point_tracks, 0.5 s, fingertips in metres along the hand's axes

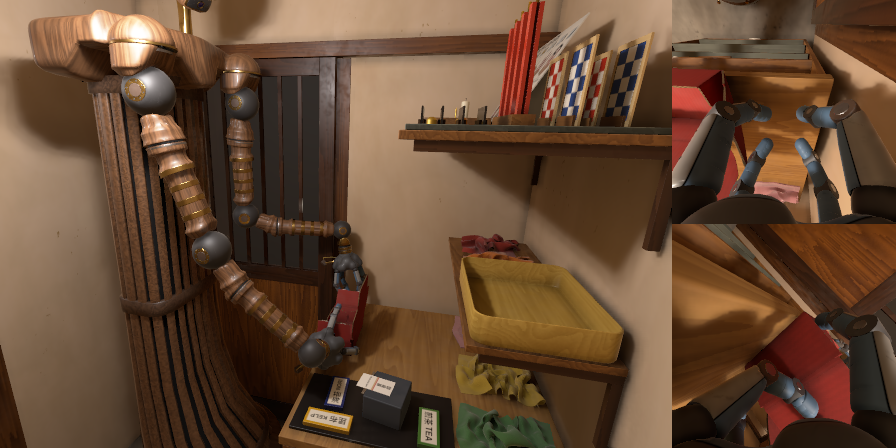R -7 445 1310, 22 25 94, 14 -96 22, 82, tips 0 38 117, 71 0 181, 0 140 160, -76 0 183. L 72 302 1609, 17 98 12, -50 -2 87, 56, tips 0 38 179, 37 0 179, 0 -38 179, -38 0 179. Base. Camera 1624, 2 -96 -26
0: (325.0, 347.4, 1.197)
1: (331.1, 359.5, 1.299)
2: (335.2, 330.3, 1.321)
3 thumb: (0.000, 0.038, 0.117)
4 index: (0.071, 0.000, 0.181)
5 middle: (0.000, 0.140, 0.160)
6 ring: (-0.076, 0.000, 0.183)
10: (346.8, 264.5, 1.595)
11: (346.7, 288.8, 1.642)
12: (355.8, 291.9, 1.576)
13 thumb: (0.000, 0.038, 0.179)
14 index: (0.037, 0.000, 0.179)
15 middle: (0.000, -0.038, 0.179)
16 ring: (-0.038, 0.000, 0.179)
base: (0.000, 0.000, 0.000)

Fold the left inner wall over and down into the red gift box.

0: (324.9, 347.4, 1.197)
1: (331.1, 359.5, 1.299)
2: (335.2, 330.3, 1.321)
3 thumb: (0.000, 0.038, 0.118)
4 index: (0.060, 0.001, 0.181)
5 middle: (-0.001, 0.140, 0.160)
6 ring: (-0.066, 0.001, 0.183)
10: (344.4, 264.4, 1.539)
11: (343.5, 291.0, 1.575)
12: (353.1, 293.0, 1.510)
13 thumb: (0.000, 0.037, 0.179)
14 index: (0.038, 0.000, 0.179)
